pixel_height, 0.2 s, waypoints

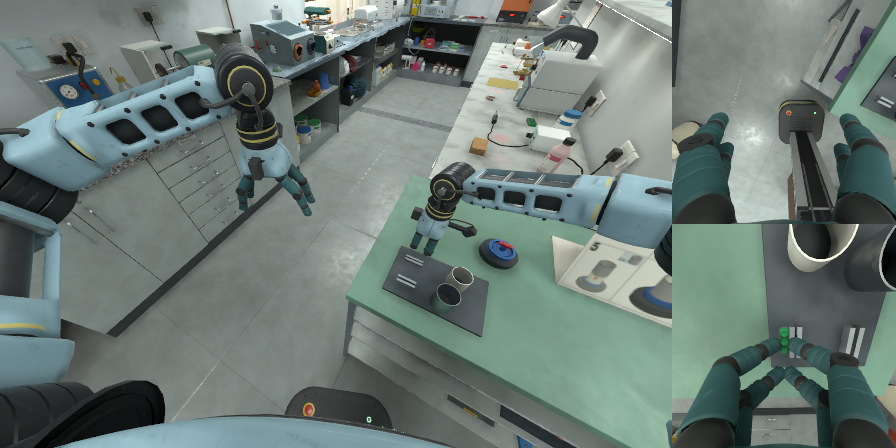R 236 510 358, 0 100 0, -50 0 -87, 5, tips 19 -10 130, 19 11 130, -19 7 131, -19 -6 131. L -121 319 336, 0 100 0, 99 0 -12, 112, tips 19 66 131, 19 -66 131, -19 -66 131, -19 66 131. Base. Camera 577, 0 76 65, 100 0 0

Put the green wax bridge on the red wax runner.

R445239088500503499495t500503499i500496499m500495498r500505498 L277200257500500500500 B500500500
